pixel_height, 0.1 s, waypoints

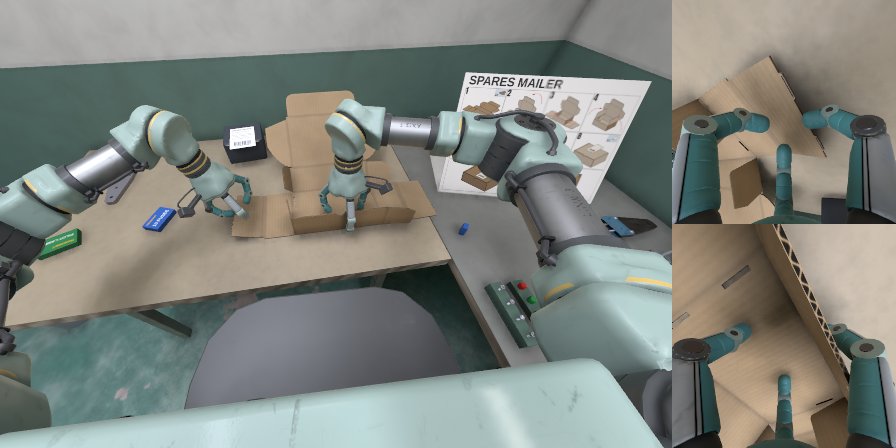R 28 465 400, 0 100 -4, -79 -2 -62, 81, tips 0 -50 146, 41 23 147, -42 25 146. L -241 453 398, 30 95 5, -94 31 -15, 39, tips 0 31 136, 22 -13 132, -22 -13 132. Base. Head -6 52. Camera 482, 0 79 62, 100 0 0

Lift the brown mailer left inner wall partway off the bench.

R346216004496499499485t500503500i498499500m502498501 L246205049502501489492t500487493i500500500m500500500 B500500499 E499500
